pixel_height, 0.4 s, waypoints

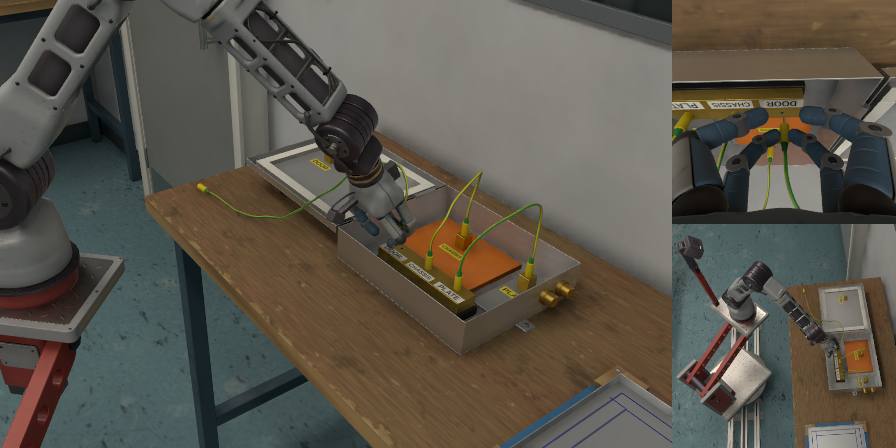R 109 680 1043, 34 90 25, -59 0 80, 30, tips 18 -23 130, 18 23 131, -18 11 147, -18 -11 147. Base. Camera 758, 1 54 84, 100 -2 0

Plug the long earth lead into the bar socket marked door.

R391235077500500500501t500500500i500499501m500482492r500518492 B500500500
